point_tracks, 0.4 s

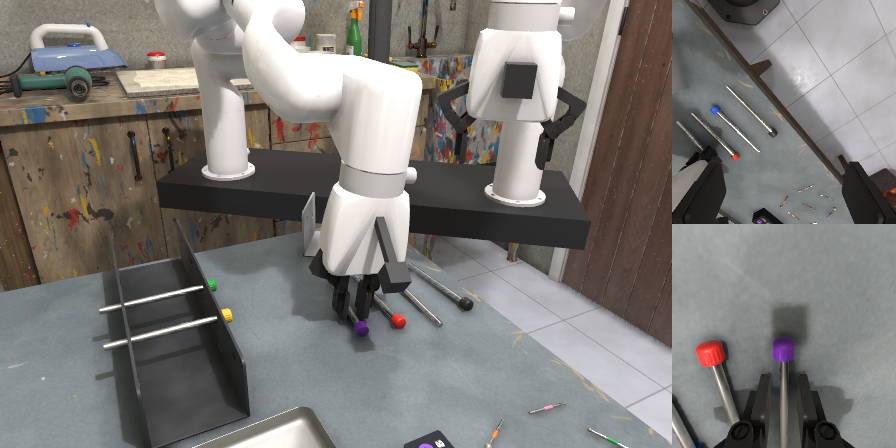R 22 93 635, -12 91 40, -94 2 -34, 22. L 211 -89 636, -1 90 43, 98 10 -18, 89. Camera 389, 1 -90 -43
0: (366.1, 209.2, 0.588)
1: (367.3, 294.7, 0.642)
2: (337.0, 297.1, 0.628)
10: (515.8, 55.2, 0.584)
11: (545.2, 156.8, 0.626)
12: (456.4, 150.6, 0.645)

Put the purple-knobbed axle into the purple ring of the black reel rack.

0: (365.7, 211.6, 0.589)
1: (359.2, 297.4, 0.640)
2: (344.7, 298.6, 0.633)
10: (515.9, 55.2, 0.584)
11: (545.2, 156.8, 0.626)
12: (456.5, 150.6, 0.646)
